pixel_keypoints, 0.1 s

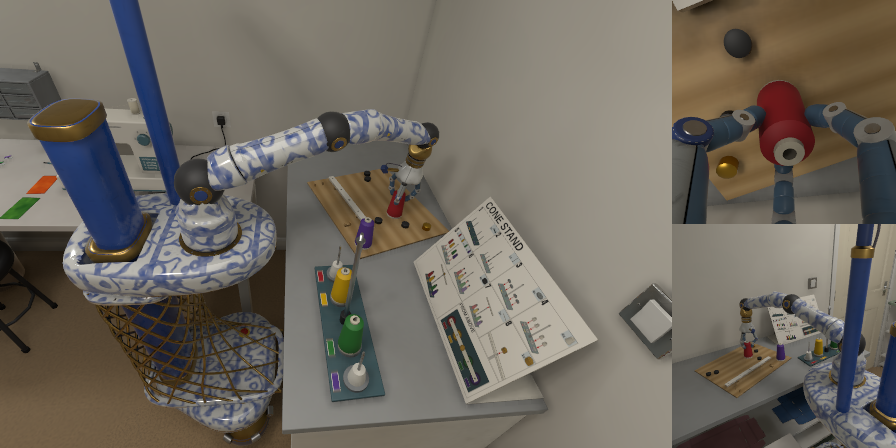R 222 -94 1155, -19 67 72, 41 -61 68, 38, tips 0 -26 147, 24 14 147, -24 13 146. Base. Camera 1603, 9 -75 -66

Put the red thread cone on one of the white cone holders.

R574413487560459492564448483t500510496i487492495m512493495
